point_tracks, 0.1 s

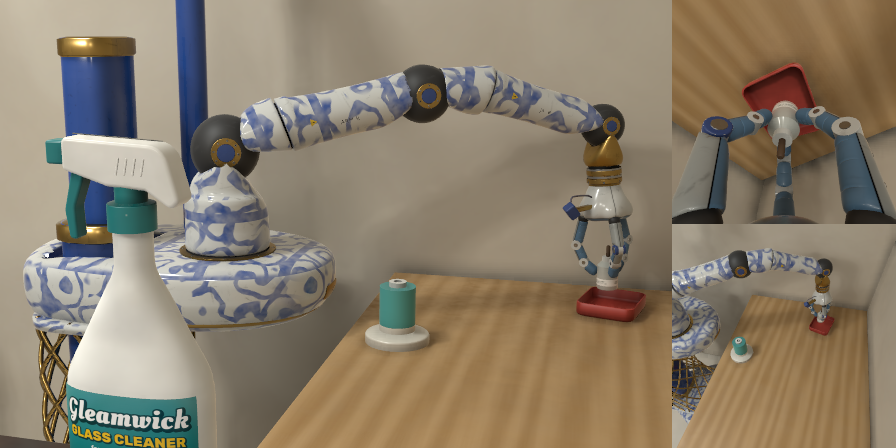R 482 76 1570, 9 98 16, -8 -15 98, 31, tips 0 -24 146, 21 12 146, -20 12 146. Base. Camera 1285, 0 -98 -21
0: (604.1, 199.3, 1.550)
1: (612.4, 269.0, 1.545)
2: (601.2, 263.1, 1.595)
3: (0.000, -0.024, 0.146)
4: (0.021, 0.012, 0.146)
5: (-0.020, 0.012, 0.146)
base: (0.000, 0.000, 0.000)

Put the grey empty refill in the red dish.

0: (604.5, 211.2, 1.555)
1: (611.1, 279.8, 1.557)
2: (603.3, 275.4, 1.592)
3: (0.000, -0.017, 0.144)
4: (0.012, 0.006, 0.143)
5: (-0.012, 0.007, 0.143)
